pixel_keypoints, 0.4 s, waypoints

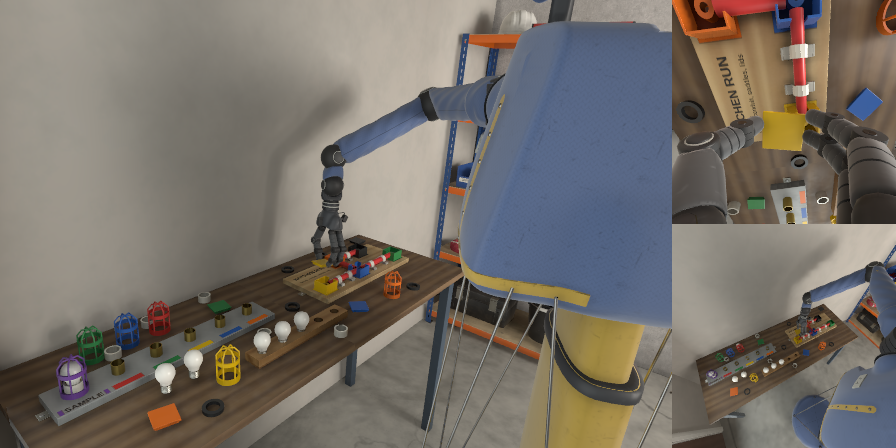R -36 122 1602, -9 97 20, 64 22 -74, 53, tips 0 -38 177, 15 37 178, -15 37 178. Base. Camera 744, 5 -95 -32

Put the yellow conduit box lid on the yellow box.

R495514478486561471498567482t500508499i500493499m500494499 B500500500
